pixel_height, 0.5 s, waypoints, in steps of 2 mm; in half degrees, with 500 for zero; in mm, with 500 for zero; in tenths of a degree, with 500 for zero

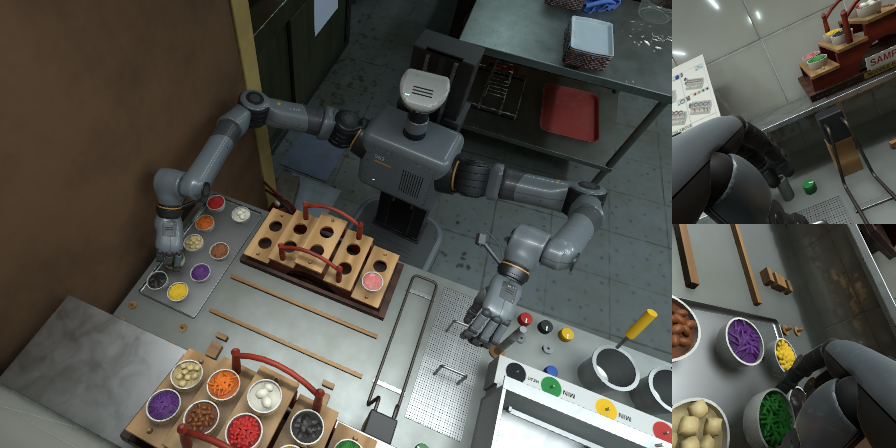R -427 1039 554, -33 94 -10, 20 -4 -98, 33, tips 16 11 124, 26 78 125, 6 44 72, -13 41 64. L 318 889 313, -38 88 -30, 25 41 88, 36, tips 17 -20 124, 26 -73 125, 6 -73 125, -15 -73 121. Base. Camera 1869, 2 84 55, 100 -3 0

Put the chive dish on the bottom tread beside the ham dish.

R170254424500500500485t500507500i499493499m500500495r500500495 L469326490500500500499t500500500i500499500m500500500r500500500
